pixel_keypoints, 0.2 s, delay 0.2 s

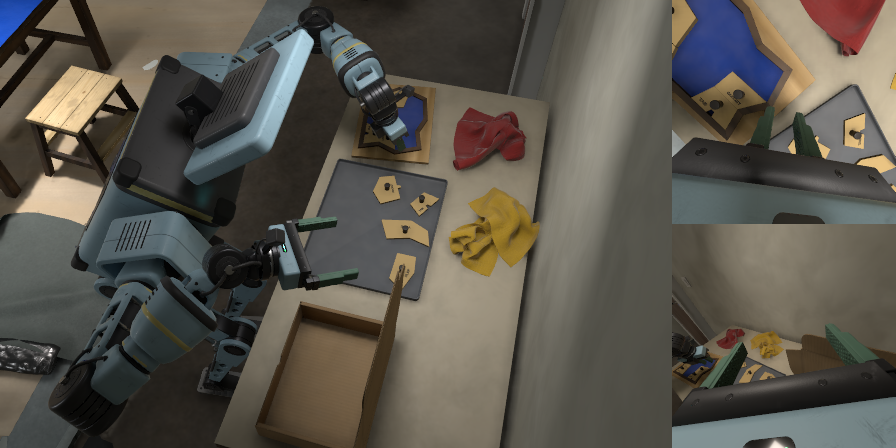R 8 43 1157, 94 -14 32, 31 74 -59, 110. L 165 -220 1733, 32 42 85, 46 72 -53, 27. Base. Camera 2180, -3 -58 -82

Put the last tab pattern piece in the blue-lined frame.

R439549500 L557366479571421473571400474 B500500500
